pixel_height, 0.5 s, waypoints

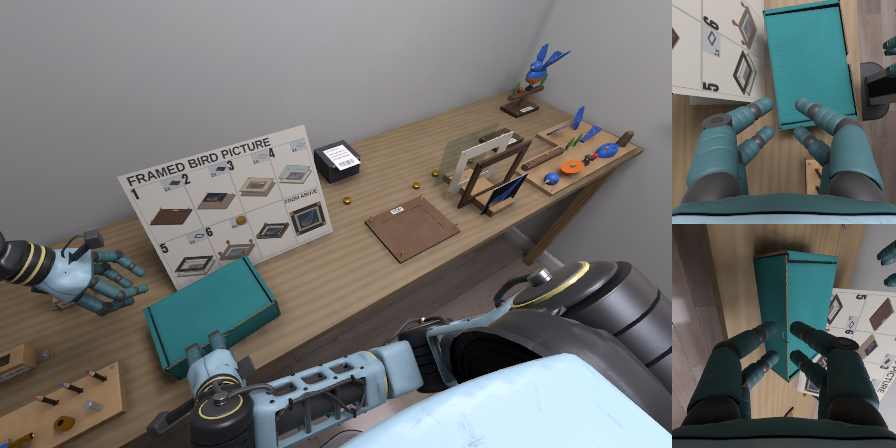R -210 546 169, -41 70 59, -40 -72 57, 11, tips 19 -14 132, 19 14 131, -19 15 131, -19 -14 131. L -378 493 277, 44 86 25, 47 2 -88, 22, tips 19 19 131, 19 -19 131, -19 -19 131, -19 19 131. Base. Head -34 49. Camera 658, 0 75 66, 100 -1 0

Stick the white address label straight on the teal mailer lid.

R216354113500500500501t500500500i500500500m500500500r500500500 L133284165500500500501t500500500i500500500m500500500r500500501 B502390584
